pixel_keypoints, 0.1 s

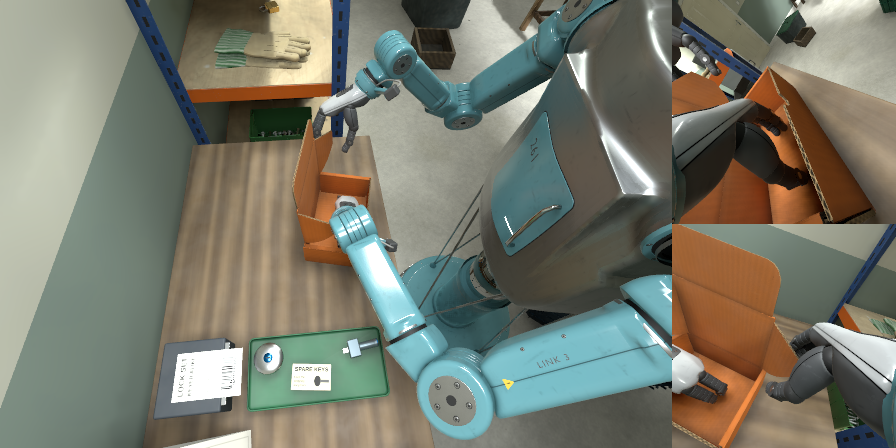R -4 -182 724, -8 80 59, -99 -13 4, 36, tips 15 22 124, 21 75 126, 4 72 125. L 15 9 761, -17 47 87, -2 88 -48, 71, tips 13 -4 125, 21 -89 126, 4 -92 126. Base. Camera 684, 2 -49 -87

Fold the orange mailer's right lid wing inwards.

R510310493514395481492391480t500500500i500496500m500500500 L514470509505535506505482510t501501500i500498500m500501500 B500500500
